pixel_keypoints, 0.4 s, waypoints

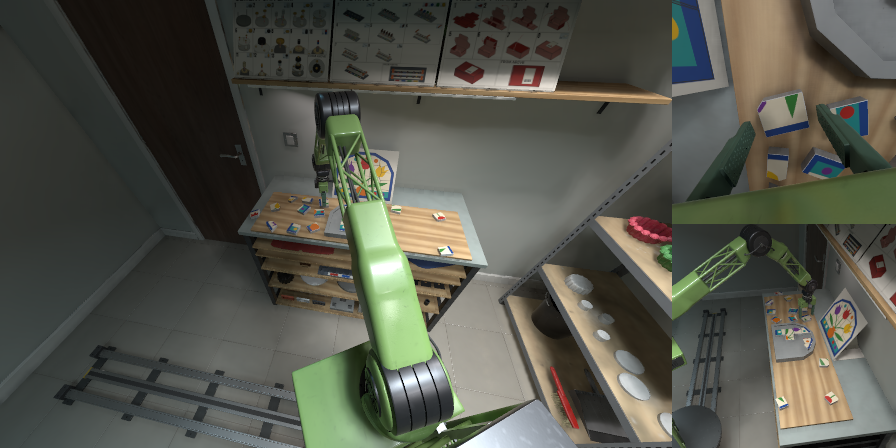R -71 -141 1295, 0 71 70, 12 70 -71, 82. Base. Camera 1740, 0 -71 -70

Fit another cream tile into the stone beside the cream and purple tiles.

R486437503486455503487472503 B500500500
